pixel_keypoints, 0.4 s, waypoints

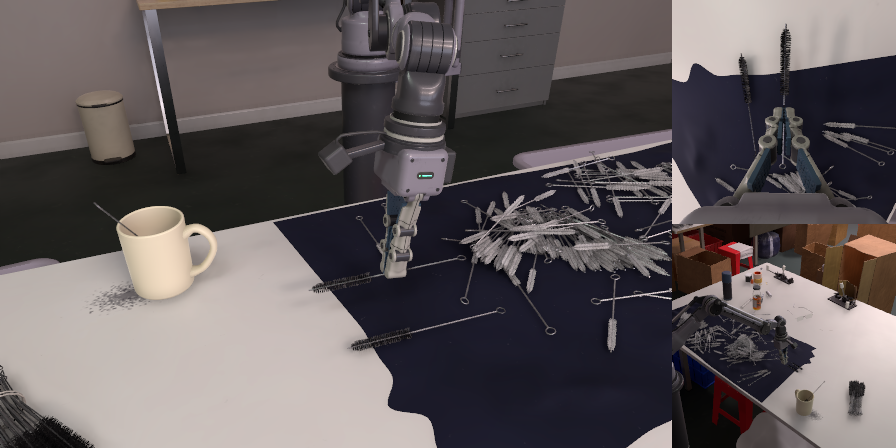R 68 44 605, -9 91 41, -30 -42 86, 0. Camera 1150, -3 -87 -50

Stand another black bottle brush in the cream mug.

R525294426530471398530466398
